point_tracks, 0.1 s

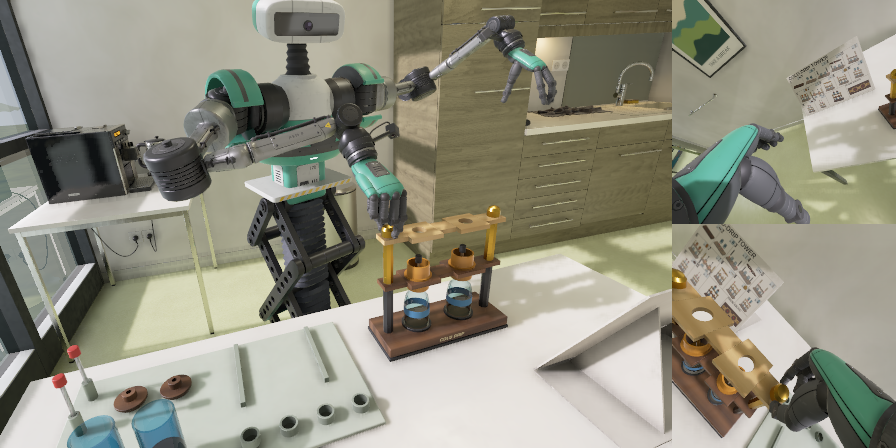R 102 8 734, 5 92 38, 54 29 -79, 14, tips 17 26 124, 15 68 125, 7 44 70, -10 40 62, -22 40 56. L 525 -348 1042, 5 92 38, -61 -28 74, 96, tips 15 12 123, 21 -106 124, 4 -106 125, -13 -107 122, -28 -104 102. Base. Camera 1309, -5 -92 -38
0: (386.9, 167.4, 0.688)
1: (381.3, 224.7, 0.747)
2: (392.7, 230.0, 0.720)
3: (0.017, 0.026, 0.124)
4: (0.015, 0.068, 0.125)
5: (0.007, 0.044, 0.070)
6: (-0.010, 0.040, 0.062)
7: (-0.022, 0.040, 0.056)
10: (529.8, 51.0, 0.996)
11: (503.7, 97.8, 1.086)
12: (544.8, 98.9, 0.999)
13: (0.015, 0.012, 0.123)
14: (0.021, -0.106, 0.124)
15: (0.004, -0.106, 0.125)
16: (-0.013, -0.107, 0.122)
17: (-0.028, -0.104, 0.102)
base: (0.000, 0.000, 0.000)

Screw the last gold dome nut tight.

0: (386.8, 167.2, 0.688)
1: (380.7, 224.3, 0.748)
2: (393.1, 230.1, 0.719)
3: (0.008, 0.025, 0.124)
4: (0.023, 0.069, 0.126)
5: (0.006, 0.044, 0.070)
7: (-0.022, 0.040, 0.055)
10: (529.8, 51.1, 0.996)
11: (503.7, 97.8, 1.086)
12: (544.8, 98.9, 0.999)
